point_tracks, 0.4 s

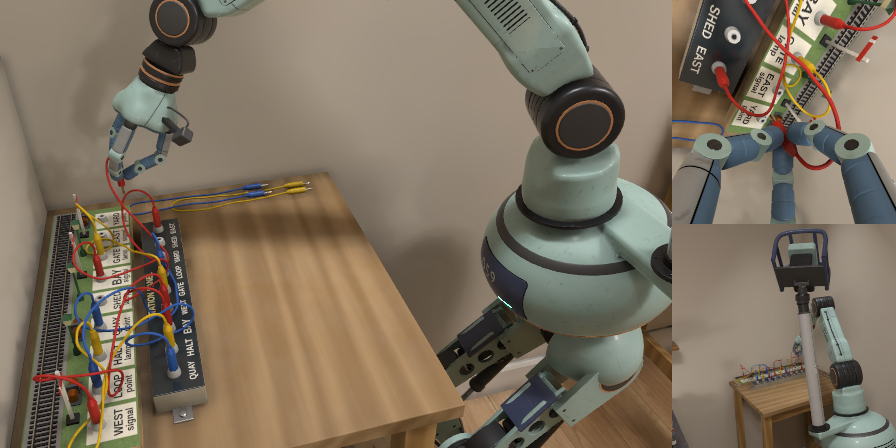R -328 -83 964, -47 80 37, -83 -26 -48, 6, tips 0 -9 145, 11 5 146, -10 5 146. Base. Camera 612, 0 -83 -55
0: (149.2, 100.3, 0.920)
1: (129.4, 171.4, 0.970)
2: (112.6, 166.2, 0.957)
3: (0.000, -0.009, 0.145)
4: (0.011, 0.005, 0.146)
5: (-0.010, 0.005, 0.146)
base: (0.000, 0.000, 0.000)

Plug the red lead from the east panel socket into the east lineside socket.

0: (125.3, 130.8, 0.935)
1: (102.8, 197.9, 0.983)
2: (89.9, 193.9, 0.974)
3: (0.000, -0.002, 0.142)
4: (-0.003, -0.002, 0.138)
5: (0.004, -0.002, 0.138)
